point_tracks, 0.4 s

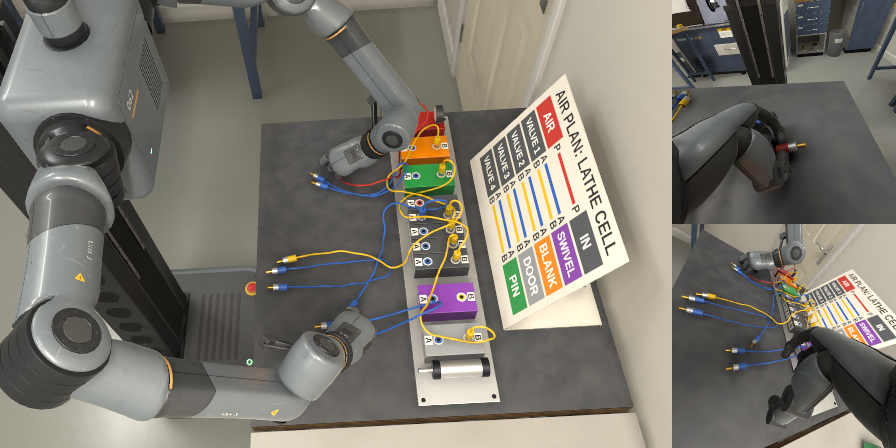R 19 218 1068, 5 54 84, 54 -72 44, 39, tips 17 9 116, 27 84 117, 6 44 75, -13 40 67. L 10 -148 1441, -8 9 99, 90 -43 11, 0, tips 17 -36 106, 25 -59 107, 6 -44 72, -13 -40 63. Base. Camera 1137, -5 -54 -84
0: (343.2, 319.2, 0.967)
1: (336.8, 361.1, 1.055)
2: (354.6, 333.8, 1.080)
3: (0.017, 0.009, 0.116)
4: (0.027, 0.084, 0.117)
5: (0.006, 0.044, 0.075)
6: (-0.013, 0.040, 0.067)
10: (344.0, 149.8, 1.322)
11: (343.0, 158.9, 1.442)
12: (335.5, 162.4, 1.440)
13: (0.017, -0.036, 0.106)
14: (0.025, -0.059, 0.107)
15: (0.006, -0.044, 0.072)
16: (-0.013, -0.040, 0.063)
base: (0.000, 0.000, 0.000)

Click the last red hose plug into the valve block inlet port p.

0: (343.4, 319.1, 0.967)
1: (336.9, 361.1, 1.055)
2: (354.8, 333.7, 1.081)
3: (0.017, 0.008, 0.116)
10: (344.2, 150.0, 1.323)
11: (343.2, 158.8, 1.443)
12: (335.6, 162.4, 1.441)
13: (0.021, -0.056, 0.094)
14: (0.023, -0.040, 0.096)
15: (0.006, -0.044, 0.068)
16: (-0.013, -0.040, 0.060)
